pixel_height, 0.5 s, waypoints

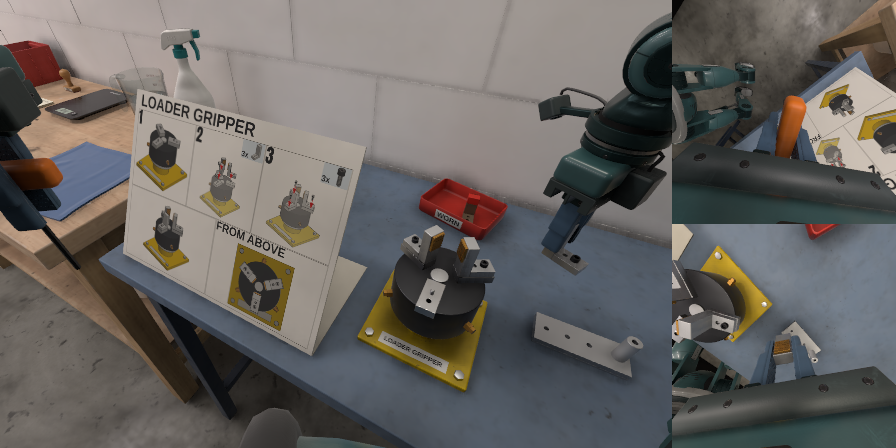R 284 282 298, 0 100 0, 85 0 53, 22. L -274 184 231, 1 100 0, -14 0 99, 18. Base. Head -10 41. Camera 456, 0 66 75, 100 0 0

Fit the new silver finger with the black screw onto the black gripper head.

R498215228500585501478 L032206272500500500483 B500500500 E501500
